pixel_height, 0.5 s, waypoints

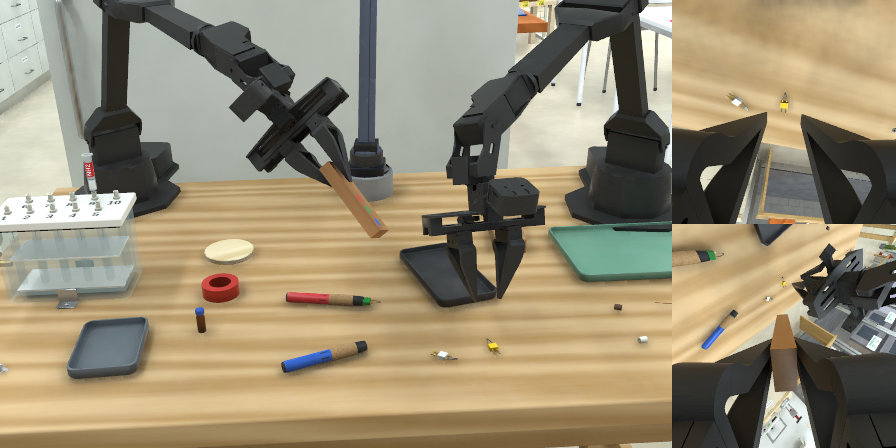R -6 330 867, 57 62 -53, 73 -68 0, 15. L 176 461 803, 5 93 -35, 97 3 22, 31. Camera 530, -1 41 91, 100 3 0

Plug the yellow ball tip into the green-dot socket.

R338178200500500500490 L494313041496504496497
